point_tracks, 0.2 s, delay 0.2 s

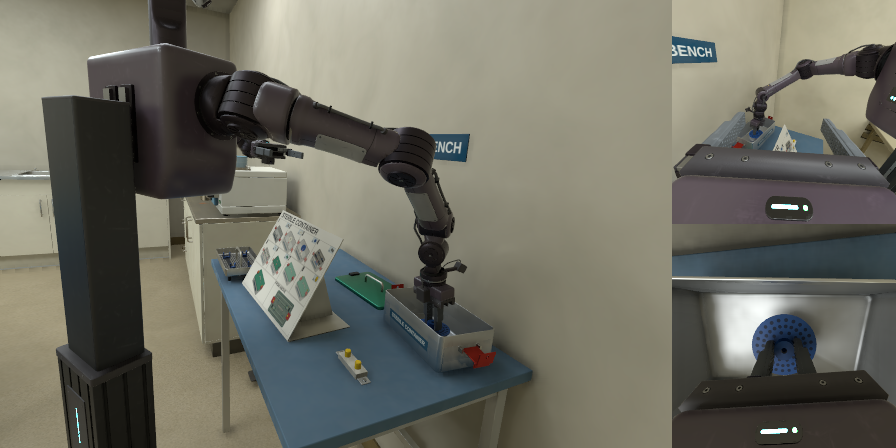R 265 268 973, 7 96 27, 43 22 -87, 27. L -162 -222 1135, 68 26 -69, -73 7 -68, 110. Base. Camera 506, 6 -97 -22
0: (432.4, 281.1, 0.940)
1: (426.5, 317.5, 0.993)
2: (438.1, 325.4, 0.952)
10: (264.0, 148.6, 1.218)
11: (266.8, 151.9, 1.091)
12: (300.4, 154.4, 1.180)
base: (0.000, 0.000, 0.000)

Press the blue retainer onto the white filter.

0: (432.0, 285.6, 0.943)
1: (429.3, 323.9, 0.985)
2: (434.2, 327.3, 0.967)
10: (263.9, 148.6, 1.217)
11: (266.7, 151.9, 1.090)
12: (300.4, 154.4, 1.179)
